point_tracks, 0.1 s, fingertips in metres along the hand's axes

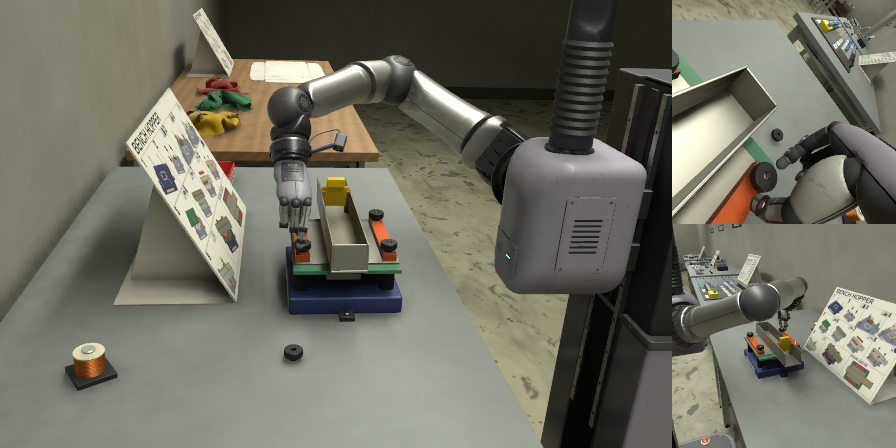R -57 19 1009, -4 92 40, 11 40 -91, 20, tips 14 17 104, 12 62 105, 6 37 57, -8 34 50. Base. Camera 522, 4 -92 -38
0: (299.8, 161.0, 0.962)
1: (297.7, 229.7, 1.027)
2: (299.2, 240.3, 0.991)
3 thumb: (0.014, 0.017, 0.104)
4 index: (0.012, 0.062, 0.105)
5 middle: (0.006, 0.037, 0.057)
6 ring: (-0.008, 0.034, 0.050)
base: (0.000, 0.000, 0.000)

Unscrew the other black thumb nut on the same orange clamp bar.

0: (300.2, 159.2, 0.961)
1: (305.5, 229.6, 1.023)
2: (292.1, 238.2, 0.990)
3 thumb: (0.012, 0.016, 0.104)
4 index: (0.013, 0.062, 0.105)
5 middle: (0.005, 0.037, 0.061)
6 ring: (-0.008, 0.034, 0.055)
